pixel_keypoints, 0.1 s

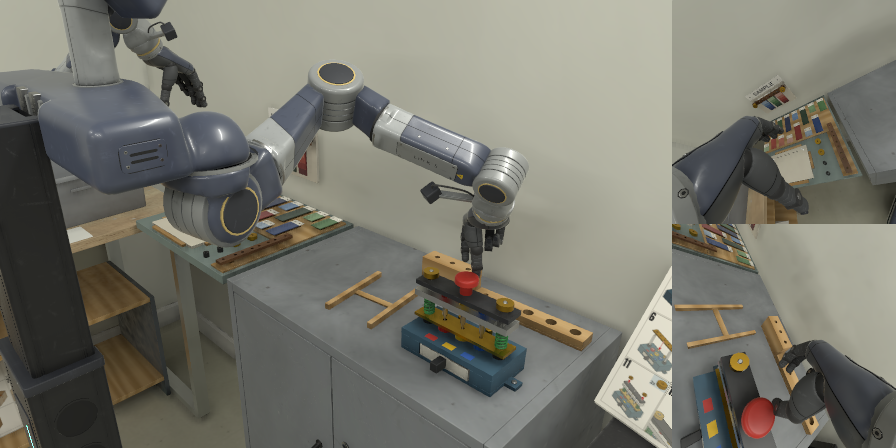R 250 74 1021, 2 92 40, 13 -40 91, 47, tips 11 19 124, 24 82 126, 7 81 125, -10 40 66, -22 39 59. L -345 -265 1256, 2 92 39, -54 34 -77, 96, tips 15 12 123, 21 -106 124, 4 -106 125, -13 -107 122, -28 -104 102. Base. Camera 1555, -2 -92 -40

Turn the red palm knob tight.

R643472488639578484634550492t500491501i500500500m500500500r500500499l500500500 L340241500327331500366317500 B500500500
